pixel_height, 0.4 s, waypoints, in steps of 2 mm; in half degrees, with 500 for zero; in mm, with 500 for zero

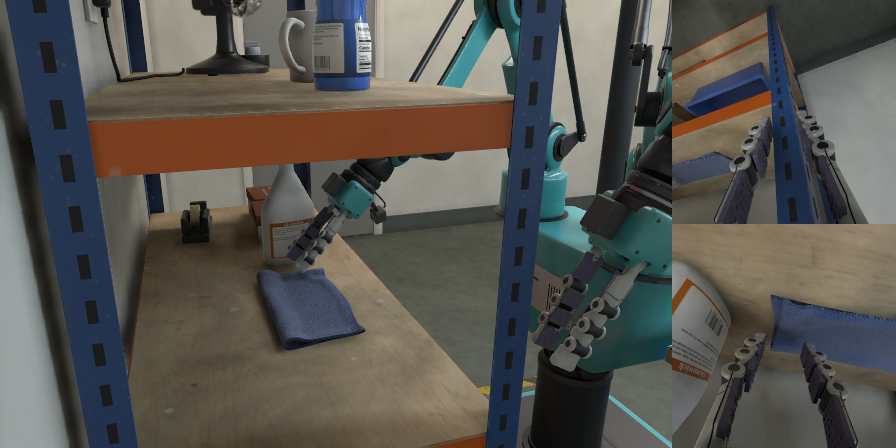R -68 347 900, -64 74 -19, 29 0 -96, 45. L 232 297 510, -46 88 -5, 10 0 -99, 30. Camera 1192, -1 31 95, 100 2 0

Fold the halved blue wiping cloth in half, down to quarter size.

R299266412500499500500 L559339447
